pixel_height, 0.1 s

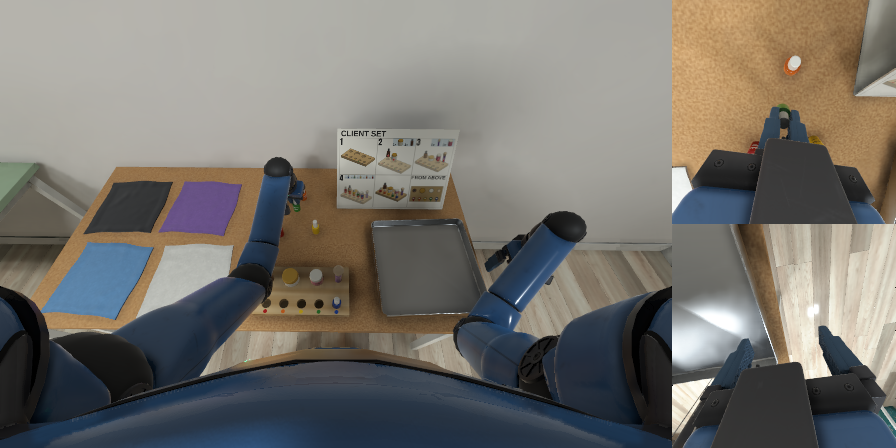R 512 710 295, 0 100 0, 100 0 0, 94. L -149 731 563, 5 96 29, 99 0 -17, 15. Base. Head 0 58. Camera 827, 0 85 53, 100 0 0

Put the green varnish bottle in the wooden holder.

R505265117 L293194130500500500485 B500500500 E500500
